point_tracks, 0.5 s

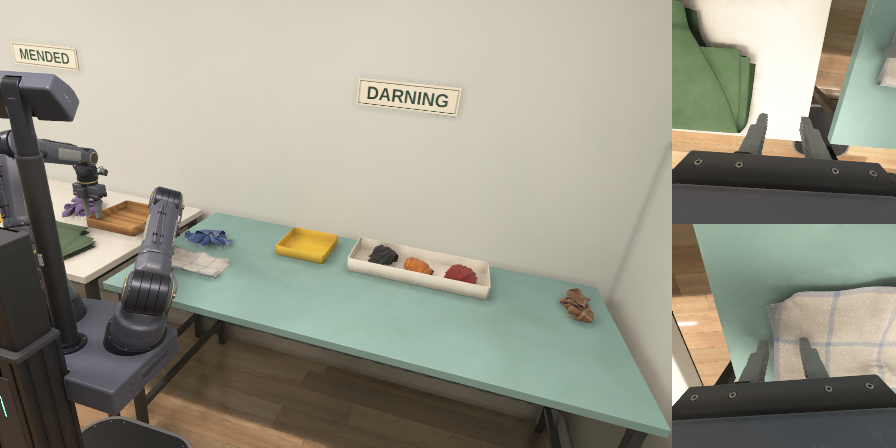R -693 113 1729, -8 91 40, 96 18 -22, 38. L -933 -39 1628, -8 92 39, 96 18 -22, 40. Base. Camera 861, 8 -92 -40
0: (162.9, 223.8, 1.681)
1: (159.1, 249.2, 1.735)
2: (171.5, 252.0, 1.723)
10: (87.6, 183.1, 1.580)
11: (98.9, 214.2, 1.621)
12: (85.9, 211.5, 1.634)
base: (0.000, 0.000, 0.000)

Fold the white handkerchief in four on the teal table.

0: (163.1, 225.5, 1.685)
1: (159.4, 250.8, 1.739)
2: (171.7, 253.6, 1.726)
10: (87.7, 183.1, 1.580)
11: (98.9, 214.2, 1.621)
12: (85.9, 211.5, 1.634)
